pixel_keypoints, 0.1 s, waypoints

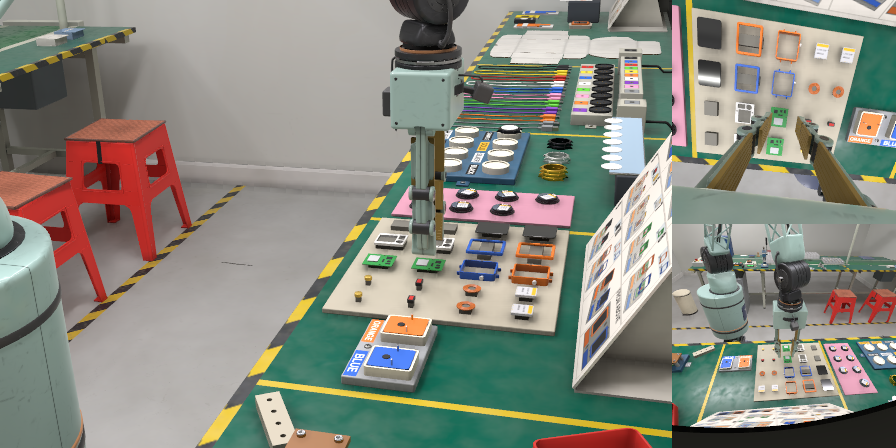R 132 9 1303, 4 94 35, -29 35 -89, 49. Camera 1371, -4 -93 -37

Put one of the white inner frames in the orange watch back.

R596381534600485534592509535
